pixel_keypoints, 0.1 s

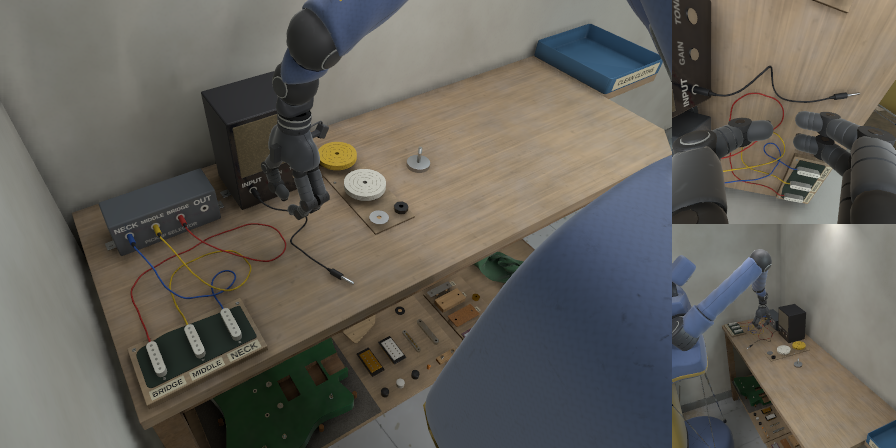R -90 -40 1012, -9 74 66, 68 53 -50, 24, tips 0 -24 159, 15 22 160, -15 23 160. Base. Camera 821, 0 -70 -71

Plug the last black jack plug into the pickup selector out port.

R461397488451469482473479491t500500500i500500500m500500500 B500500500
